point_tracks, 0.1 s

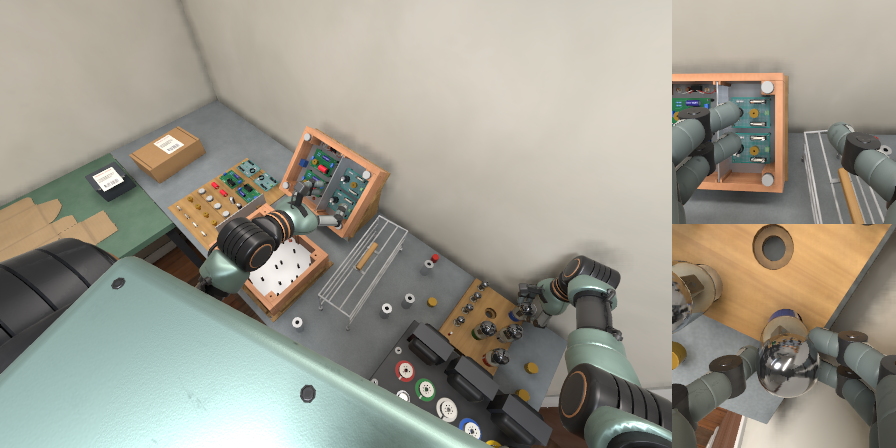R 541 243 785, 0 56 83, 22 -81 55, 30, tips 0 -23 145, 12 24 146, -12 24 146. L -15 -59 629, 57 -39 72, 76 59 -28, 59, tips 0 39 146, 12 -37 147, -12 -37 147. Base. Camera 1681, 0 -56 -83
0: (553.8, 294.0, 0.685)
1: (527.5, 317.6, 0.771)
2: (524.6, 300.2, 0.798)
3: (0.000, -0.023, 0.145)
4: (0.012, 0.024, 0.146)
5: (-0.012, 0.024, 0.146)
10: (292.3, 217.2, 0.543)
11: (341.6, 207.2, 0.618)
12: (315.4, 187.6, 0.640)
13: (0.000, 0.039, 0.146)
14: (0.012, -0.037, 0.147)
15: (-0.012, -0.037, 0.147)
base: (0.000, 0.000, 0.000)

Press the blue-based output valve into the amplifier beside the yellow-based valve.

0: (559.4, 291.4, 0.667)
1: (531.5, 313.2, 0.757)
2: (529.3, 300.6, 0.777)
3: (0.000, 0.016, 0.122)
4: (0.012, -0.010, 0.132)
5: (-0.012, -0.008, 0.132)
10: (292.4, 217.2, 0.543)
11: (341.7, 207.3, 0.618)
12: (315.4, 187.6, 0.640)
14: (0.012, -0.038, 0.147)
15: (-0.012, -0.038, 0.147)
